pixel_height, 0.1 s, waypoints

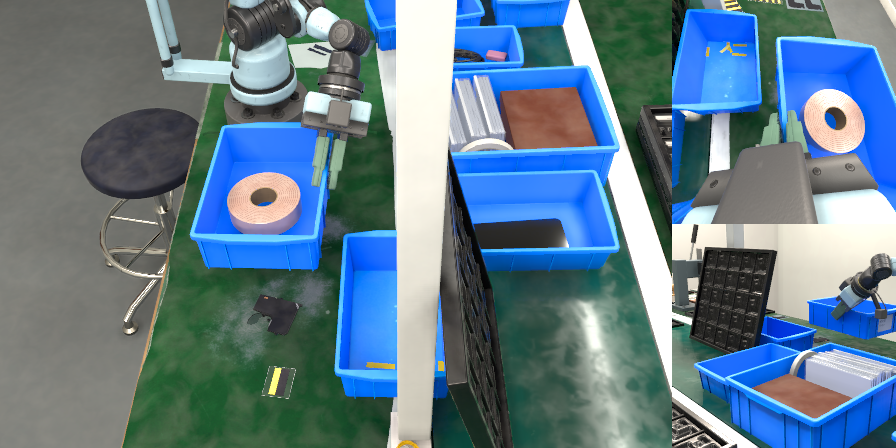R -65 795 840, -21 67 -71, -96 -27 3, 12. Camera 927, -4 73 69, 100 6 0

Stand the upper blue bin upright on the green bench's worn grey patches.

R323189104501517501488
